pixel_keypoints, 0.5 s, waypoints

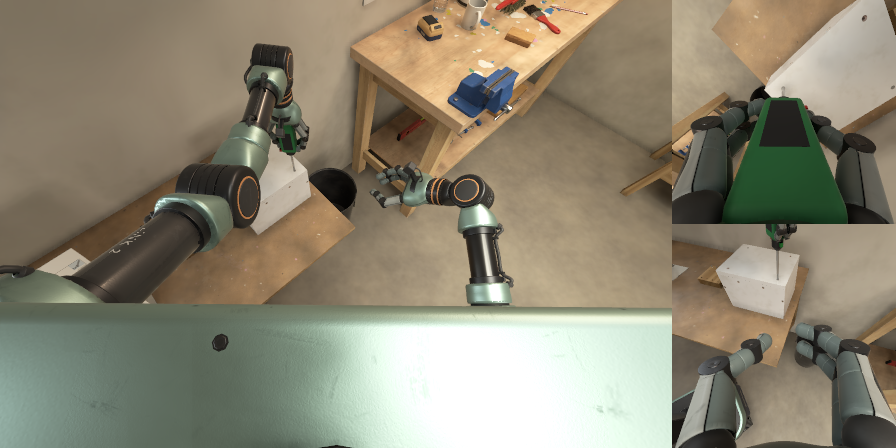R 114 -100 731, -70 -18 70, 50 -81 29, 26, tips 0 -22 146, 12 21 147, -12 22 147. L -132 -224 779, -2 43 90, -100 -5 0, 35, tips 0 26 145, 12 -27 146, -12 -26 146. Base. Camera 898, 0 -43 -90

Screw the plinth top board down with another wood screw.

R582446504537453502546429506t500500500i500500500m500500500 L447340530446387526460389526t500457475i500536484m500534485 B500500500
